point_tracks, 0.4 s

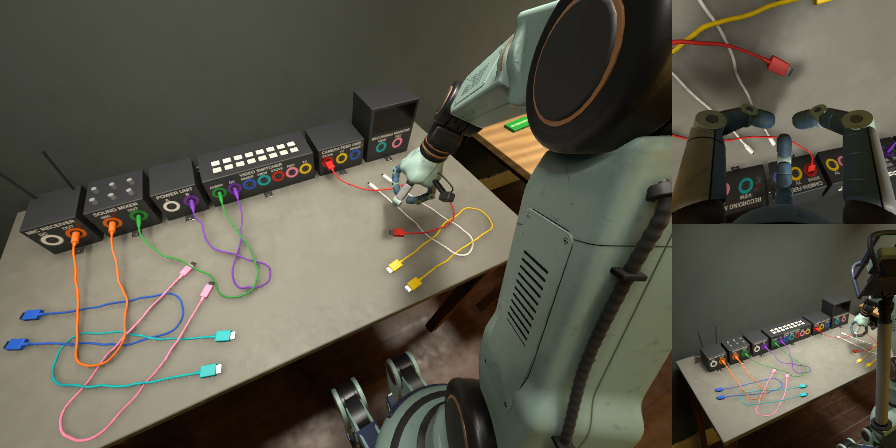R 161 -60 674, -25 57 78, -96 -25 -13, 23, tips 0 -20 133, 16 9 132, -17 10 132. Base. Camera 589, 0 -61 -79
0: (424.0, 163.2, 0.580)
1: (407.4, 201.0, 0.677)
2: (391.5, 196.6, 0.671)
3: (0.000, -0.020, 0.133)
4: (0.016, 0.009, 0.132)
5: (-0.017, 0.010, 0.132)
base: (0.000, 0.000, 0.000)

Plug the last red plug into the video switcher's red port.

0: (434.0, 179.0, 0.604)
1: (417.1, 213.4, 0.701)
2: (401.8, 210.0, 0.694)
4: (0.017, 0.009, 0.132)
